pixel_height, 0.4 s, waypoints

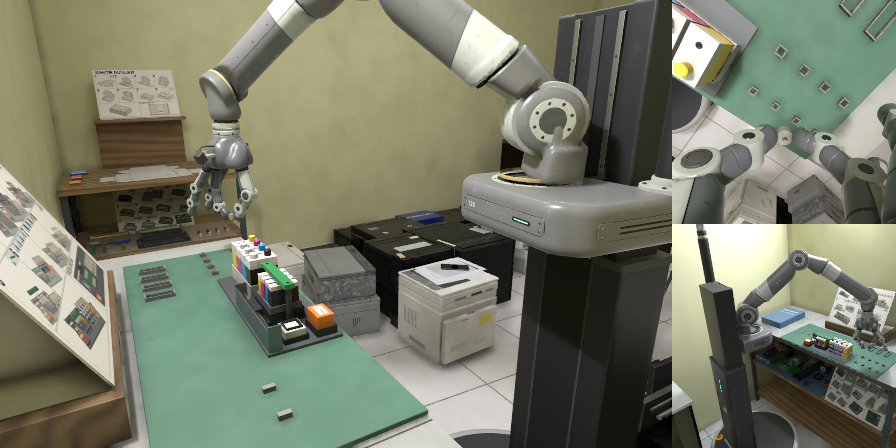R -251 257 1018, -3 100 2, -88 -4 48, 12, tips 0 -18 175, 30 98 175, 0 17 177, -30 100 174. Camera 394, -1 28 96, 100 3 0

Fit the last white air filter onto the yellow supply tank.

R235219140498489496488t500506498i500497501m500490497r500496502
